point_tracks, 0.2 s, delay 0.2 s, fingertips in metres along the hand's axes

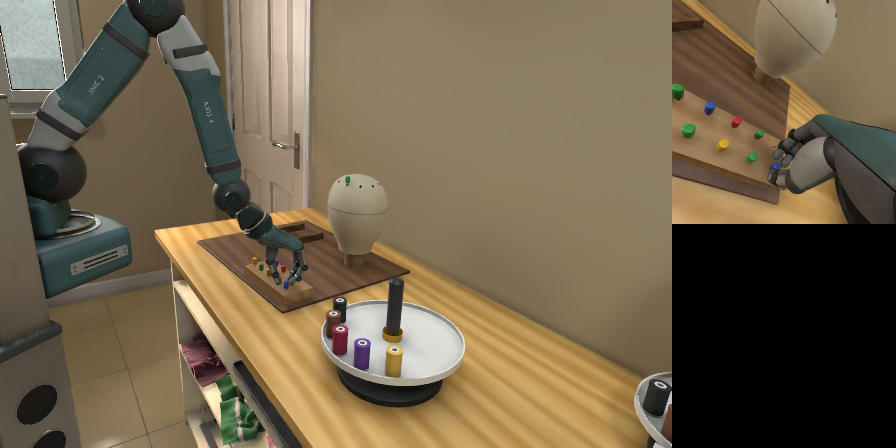R -116 124 1025, -3 95 31, 95 -7 31, 14, tips 15 32 125, 24 61 125, 6 61 125. Camera 1308, 3 -95 -32
0: (283.9, 227.7, 0.987)
1: (276.8, 278.3, 1.020)
2: (291.3, 276.7, 1.030)
3 thumb: (0.015, 0.032, 0.125)
4 index: (0.024, 0.061, 0.125)
5 middle: (0.006, 0.061, 0.125)

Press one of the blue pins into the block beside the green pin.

0: (283.9, 229.9, 0.989)
1: (279.7, 280.0, 1.023)
2: (288.5, 279.0, 1.030)
3 thumb: (0.015, 0.038, 0.125)
4 index: (0.024, 0.054, 0.125)
5 middle: (0.006, 0.054, 0.125)
